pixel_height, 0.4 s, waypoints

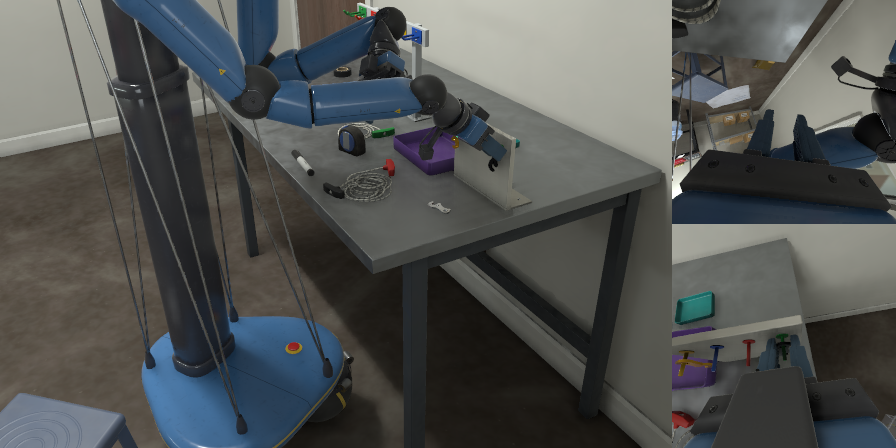R 293 587 1265, 67 68 31, 42 0 -91, 19. L 50 505 1298, -20 59 -78, 66 -51 -56, 30. Base. Camera 724, -3 51 86, 100 6 0

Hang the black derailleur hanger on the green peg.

R493149137500500500516 L373112219
